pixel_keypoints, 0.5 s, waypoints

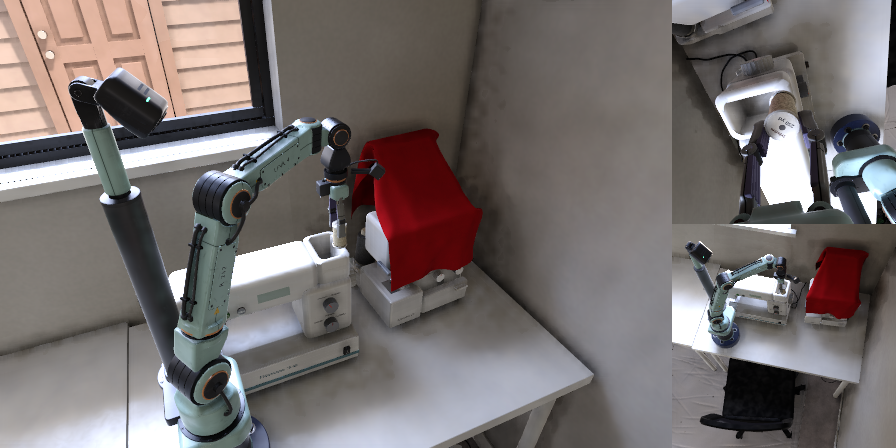R 2 2 880, 2 83 55, 38 50 -78, 30. Camera 860, -2 -83 -56

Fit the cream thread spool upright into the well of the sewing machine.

R482416534482484527488497538
